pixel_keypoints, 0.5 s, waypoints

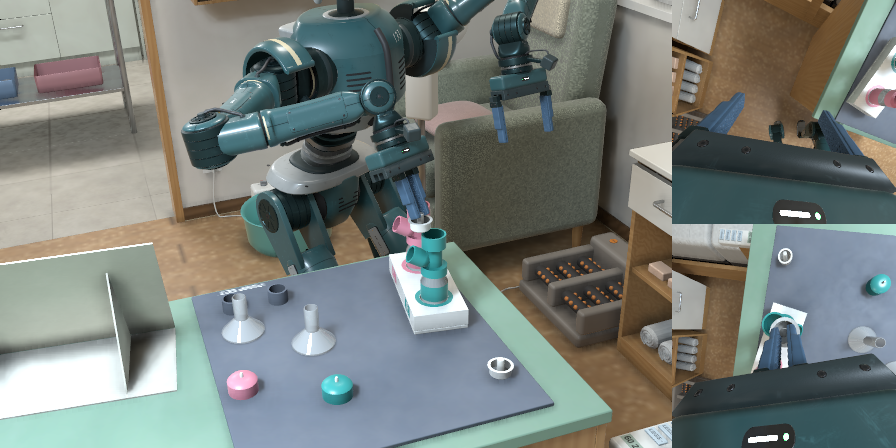R 144 -24 1481, 35 93 7, -78 33 -53, 10. L 390 -190 1736, 19 96 19, -90 25 -37, 104. Base. Camera 1673, -6 -89 -46

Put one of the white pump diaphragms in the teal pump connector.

R571388502598482500590488503 L679274500 B500500500
